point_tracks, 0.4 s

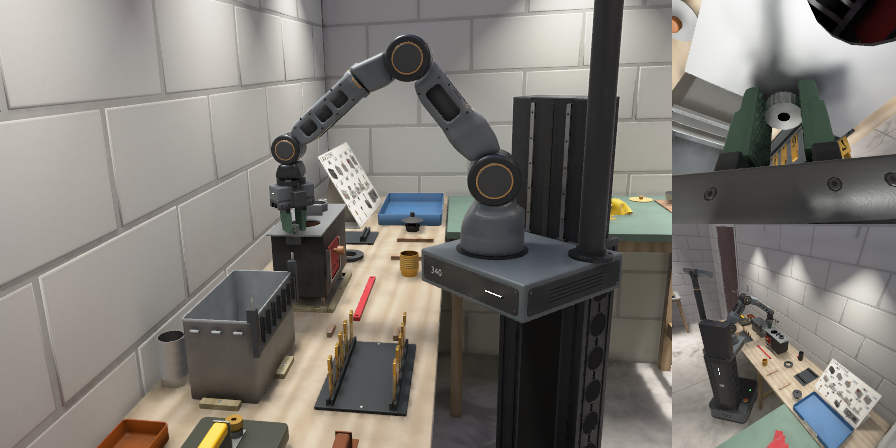R -102 4 1413, 4 96 27, 87 -16 46, 24. Base. Camera 594, -4 -97 -26
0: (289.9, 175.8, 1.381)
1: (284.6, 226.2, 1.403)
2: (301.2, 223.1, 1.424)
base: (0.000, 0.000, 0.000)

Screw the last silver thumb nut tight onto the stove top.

0: (290.1, 175.8, 1.382)
1: (286.9, 224.2, 1.419)
2: (299.1, 225.0, 1.408)
